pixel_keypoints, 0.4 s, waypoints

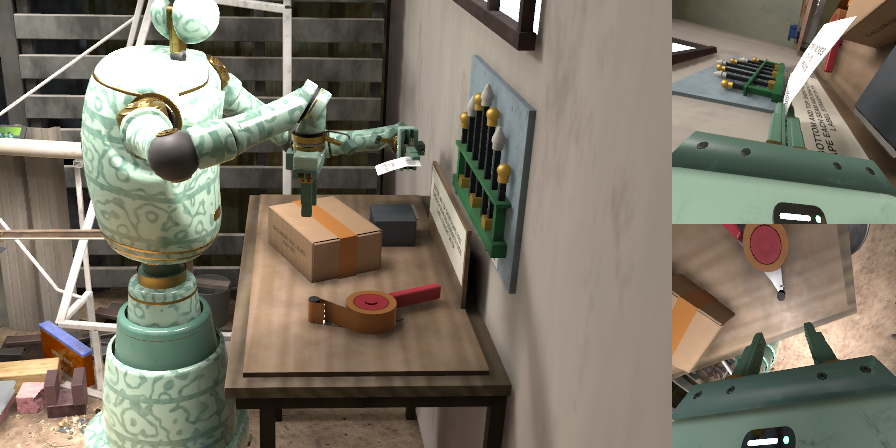R -54 -38 1693, -2 92 38, -12 38 -92, 55. L 205 -167 2169, 14 38 -92, -1 93 38, 0. Base. Camera 1693, 2 -92 -38

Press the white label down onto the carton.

R473385500 L568382500577406499578399501 B489476529
